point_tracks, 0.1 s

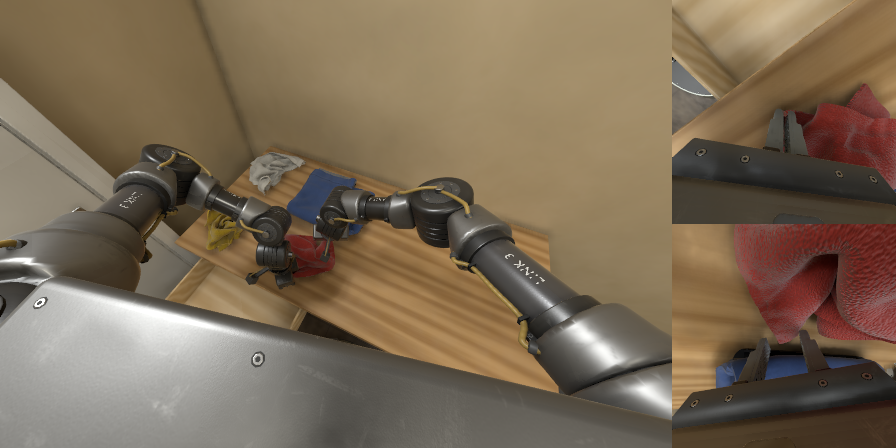R -23 49 814, -6 23 97, -100 0 -6, 42. L -161 177 748, -2 49 87, -32 -83 46, 4. Base. Head 12 56. Camera 1534, 0 -56 -83
0: (330.1, 230.0, 0.698)
1: (337.2, 236.5, 0.816)
2: (320.1, 236.5, 0.812)
10: (279.9, 263.9, 0.643)
11: (285.9, 272.6, 0.753)
12: (287.5, 279.4, 0.742)
base: (0.000, 0.000, 0.000)
head: (0.209, 0.979)

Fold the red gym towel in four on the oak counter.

0: (328.8, 228.1, 0.701)
1: (340.5, 235.6, 0.818)
2: (317.0, 235.8, 0.816)
10: (279.9, 263.9, 0.644)
11: (286.1, 273.2, 0.753)
12: (287.4, 278.8, 0.744)
head: (0.211, 0.976)
